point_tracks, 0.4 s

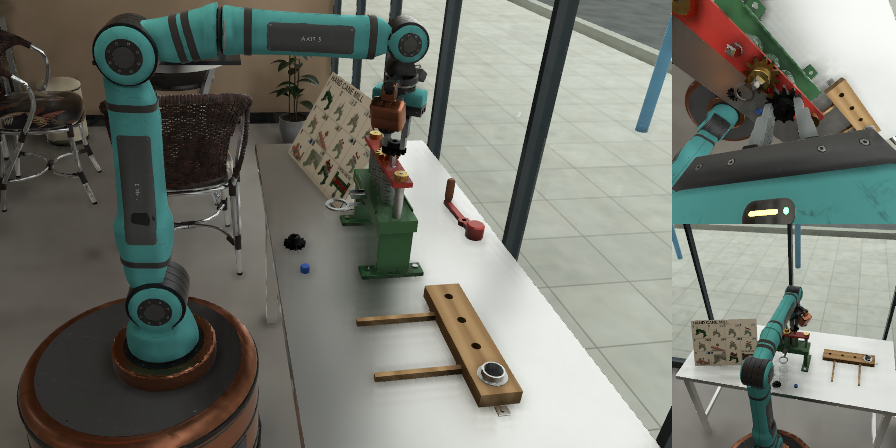R 131 -183 1343, -5 86 50, 93 22 -29, 28. Base. Camera 810, 5 -86 -50
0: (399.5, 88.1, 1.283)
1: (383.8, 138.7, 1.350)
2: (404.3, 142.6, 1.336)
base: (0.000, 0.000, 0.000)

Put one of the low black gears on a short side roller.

0: (399.4, 91.6, 1.285)
1: (386.0, 142.6, 1.350)
2: (401.5, 145.6, 1.339)
